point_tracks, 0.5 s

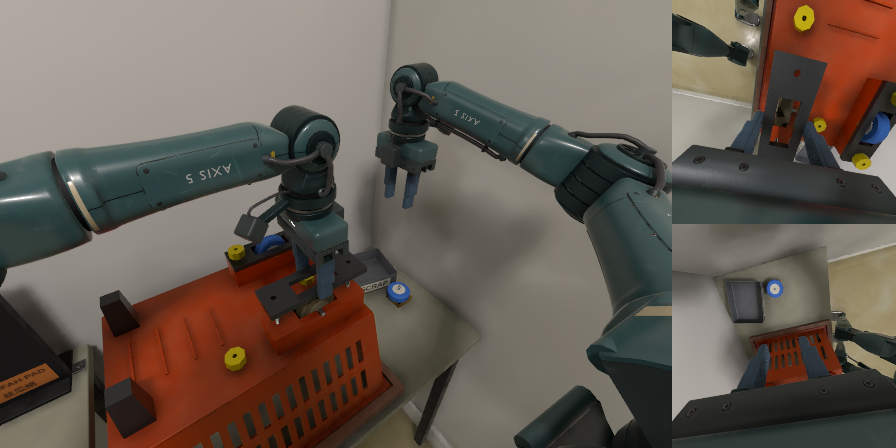R 127 -56 604, 0 83 56, 57 47 -68, 42. L -34 78 443, 0 82 57, -56 -47 68, 55. Base. Camera 664, 0 -82 -57
0: (405.7, 137.2, 0.536)
1: (387.2, 189.7, 0.625)
2: (408.8, 201.9, 0.583)
10: (307.8, 207.1, 0.374)
11: (300.2, 261.5, 0.468)
12: (325.9, 291.2, 0.418)
base: (0.000, 0.000, 0.000)

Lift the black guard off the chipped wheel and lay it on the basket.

0: (405.6, 137.1, 0.536)
1: (387.2, 189.7, 0.625)
2: (408.7, 201.9, 0.583)
10: (286.0, 209.2, 0.370)
11: (283.1, 264.3, 0.463)
12: (306.0, 293.4, 0.414)
